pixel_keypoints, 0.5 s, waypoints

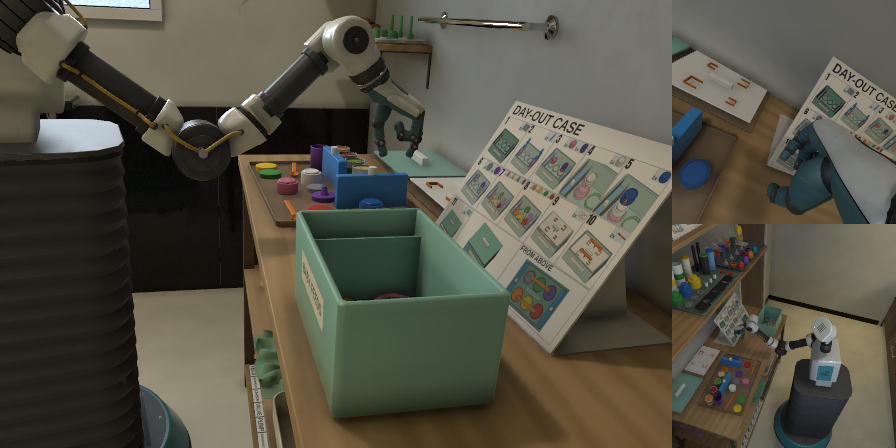R 113 -137 1091, -6 89 45, 99 1 11, 20, tips 15 22 125, 15 71 126, 6 44 74, -10 40 66, -21 39 60. Base. Camera 1186, 4 -94 -34

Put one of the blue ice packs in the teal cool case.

R566292501547388500571389501t500500500i500500500m500500499r500500499l500500500 B512580565
